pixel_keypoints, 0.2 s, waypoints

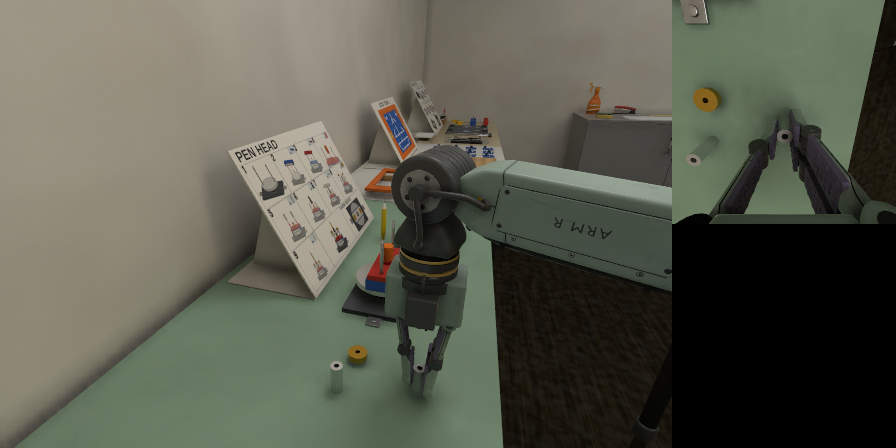R 105 186 467, 2 92 38, 94 11 -32, 13. Camera 1186, -2 -92 -38

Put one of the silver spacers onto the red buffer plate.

R587582501572702496589707505
